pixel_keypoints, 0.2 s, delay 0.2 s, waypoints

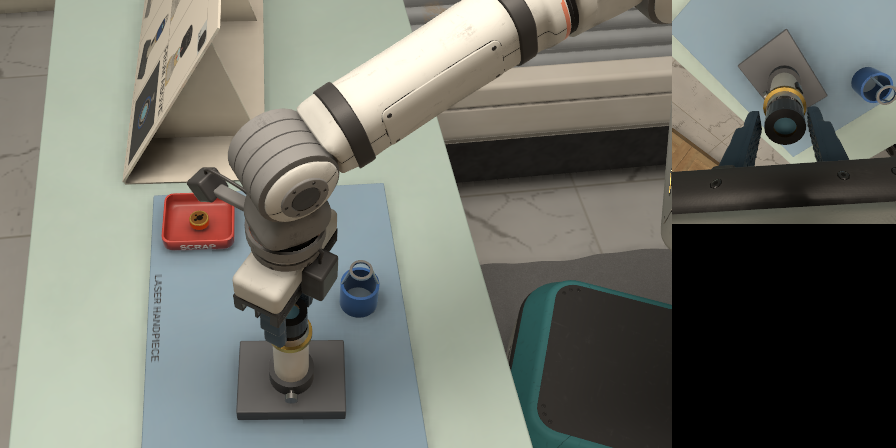R -47 90 836, -2 61 79, 47 -70 54, 43. Camera 880, 3 -61 -79

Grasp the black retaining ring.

R451527500451646513455620487
